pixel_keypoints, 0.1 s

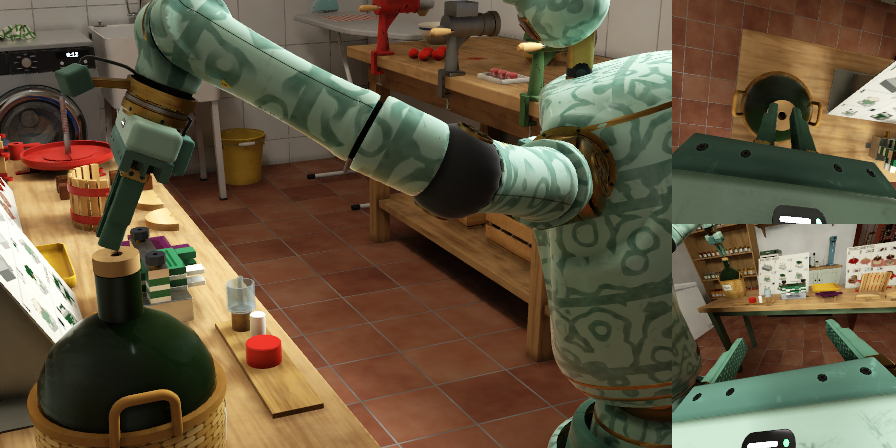R 338 -111 1776, -84 25 -48, -55 -38 75, 110. L -221 8 891, -38 91 17, -32 -30 90, 18. Base. Camera 603, -2 -95 -32

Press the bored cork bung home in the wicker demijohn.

R714395500 L317354503 B500500500
